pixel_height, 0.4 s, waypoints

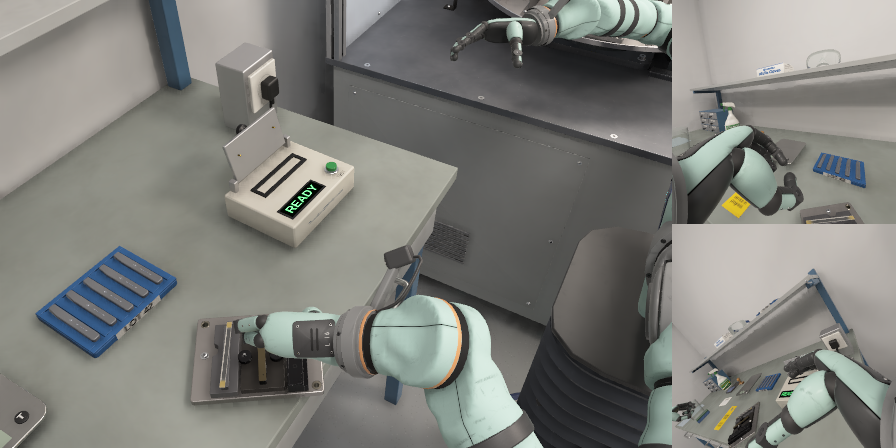R 236 477 856, -43 17 -89, -90 3 44, 81, tips 13 -10 103, 18 89 104, 3 90 105. L -75 524 381, -41 68 61, 91 26 32, 5, tips 15 -26 91, 15 -51 92, 5 -37 63. Camera 743, 0 70 71, 100 0 0

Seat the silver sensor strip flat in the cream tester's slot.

R485056267500500500500 L247312179467501508495t501494497i501508497m500500498
